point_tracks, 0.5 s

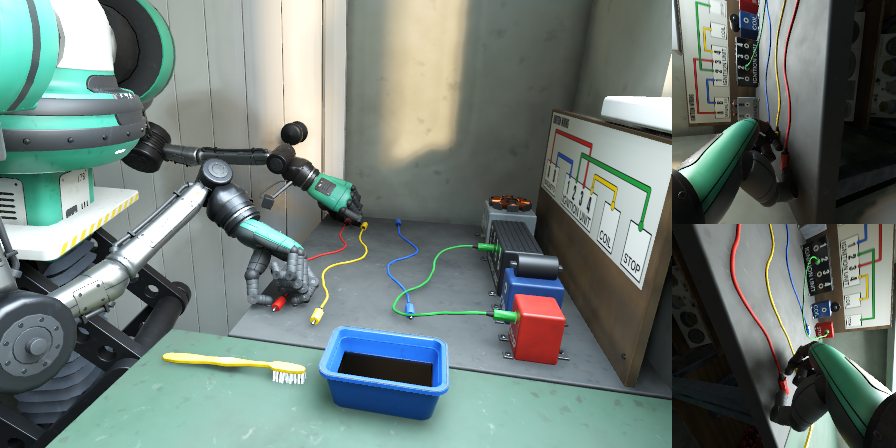R -81 127 654, 5 97 -25, 99 -2 10, 14, tips 17 26 106, 17 67 108, 7 44 74, -10 40 66, -21 39 59. L 34 -2 1039, 46 56 69, -72 -22 66, 15, tips 17 -26 107, 17 -68 108, 7 -44 74, -10 -40 66, -21 -39 60. Base. Camera 329, 1 -95 -32
0: (279.7, 230.1, 0.685)
1: (269.1, 308.3, 0.653)
2: (292.2, 307.4, 0.656)
3: (0.017, 0.026, 0.106)
4: (0.017, 0.067, 0.108)
5: (0.007, 0.044, 0.074)
6: (-0.010, 0.040, 0.066)
7: (-0.021, 0.039, 0.059)
10: (325.5, 191.1, 0.956)
11: (344.0, 220.5, 1.050)
12: (354.9, 223.7, 1.027)
13: (0.017, -0.026, 0.107)
14: (0.017, -0.068, 0.108)
15: (0.007, -0.044, 0.074)
16: (-0.010, -0.040, 0.066)
17: (-0.021, -0.039, 0.060)
base: (0.000, 0.000, 0.000)

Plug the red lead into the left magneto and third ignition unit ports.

0: (279.4, 231.7, 0.686)
1: (269.8, 309.9, 0.654)
2: (291.2, 309.0, 0.657)
3: (0.017, 0.029, 0.106)
4: (0.017, 0.064, 0.107)
6: (-0.010, 0.041, 0.066)
10: (325.4, 192.9, 0.957)
11: (345.6, 222.5, 1.048)
12: (353.2, 224.8, 1.032)
13: (0.018, -0.035, 0.103)
14: (0.019, -0.057, 0.104)
15: (0.007, -0.044, 0.071)
16: (-0.010, -0.040, 0.063)
17: (-0.021, -0.039, 0.057)
